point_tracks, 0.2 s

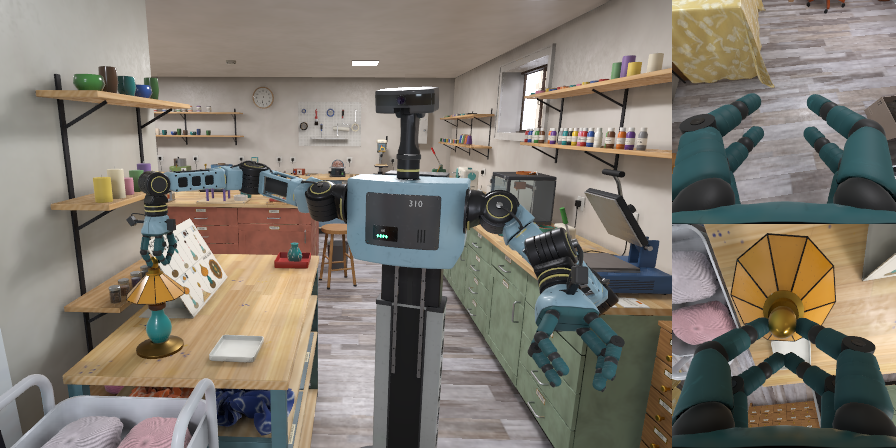R -500 105 1245, -1 98 21, 18 -20 96, 20, tips 19 -19 131, 19 17 130, -19 6 127, -19 -6 127. L 341 208 611, -14 73 -66, -99 -4 16, 41, tips 18 29 131, 19 -29 131, -19 -29 131, -19 29 131. Base. Camera 1441, 1 -98 -21
0: (155.9, 218.5, 1.220)
1: (155.1, 261.8, 1.226)
2: (163.1, 257.9, 1.264)
3: (0.019, -0.019, 0.131)
4: (0.019, 0.017, 0.130)
5: (-0.019, 0.006, 0.127)
6: (-0.019, -0.006, 0.127)
10: (561.5, 299.2, 0.691)
11: (555.8, 370.2, 0.616)
12: (602.9, 374.4, 0.606)
13: (0.018, 0.029, 0.131)
14: (0.019, -0.029, 0.131)
15: (-0.019, -0.029, 0.131)
16: (-0.019, 0.029, 0.131)
base: (0.000, 0.000, 0.000)

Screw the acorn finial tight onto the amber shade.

0: (158.1, 217.6, 1.232)
1: (160.8, 260.7, 1.236)
2: (161.9, 256.5, 1.277)
3: (0.019, -0.022, 0.131)
4: (0.019, 0.021, 0.130)
5: (-0.019, 0.009, 0.127)
6: (-0.019, -0.009, 0.127)
10: (561.6, 299.1, 0.691)
11: (555.9, 370.0, 0.616)
12: (603.0, 374.2, 0.607)
